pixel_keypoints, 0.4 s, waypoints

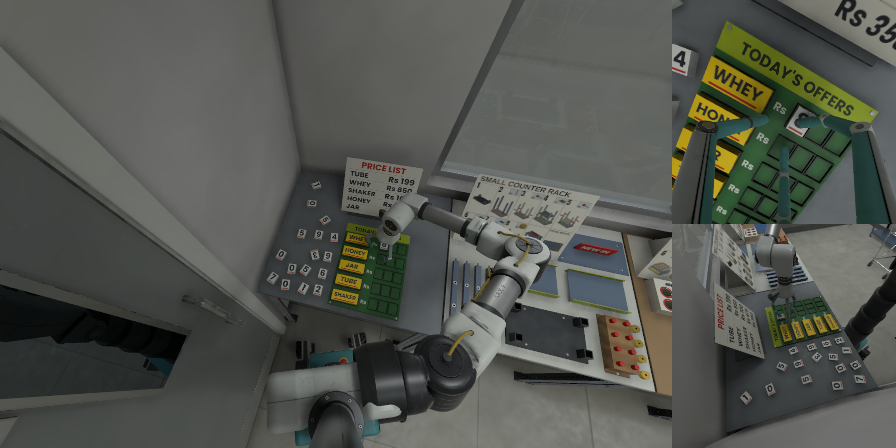R 179 100 1209, -6 41 91, 97 25 -5, 53, tips 0 -34 200, 25 17 194, -29 17 200. Base. Camera 1155, 0 -46 -89

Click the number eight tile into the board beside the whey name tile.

R549522509532535506552542507t500501500i511501511m500500500 B500500500
